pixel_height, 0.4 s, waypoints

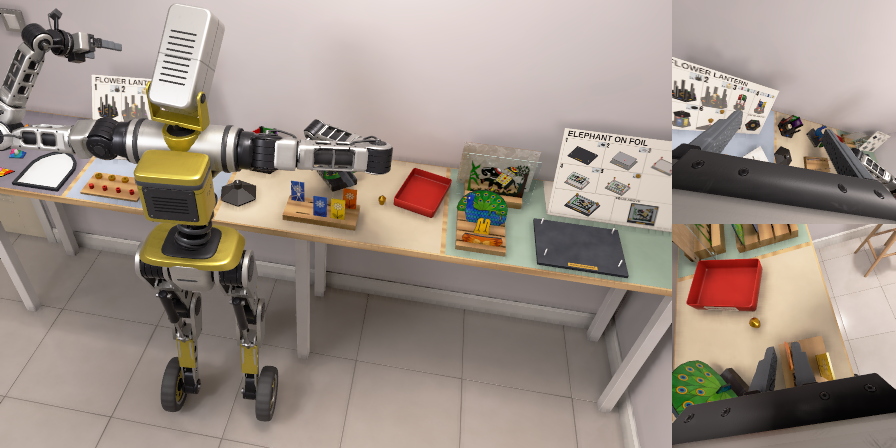R 88 1228 1510, 56 83 -10, -18 0 -98, 22. L -657 847 1613, 51 51 69, 85 -40 -34, 110. Base. Camera 1376, 2 69 73, 100 -3 0

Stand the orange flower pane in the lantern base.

R350188107500500500500 B500500500
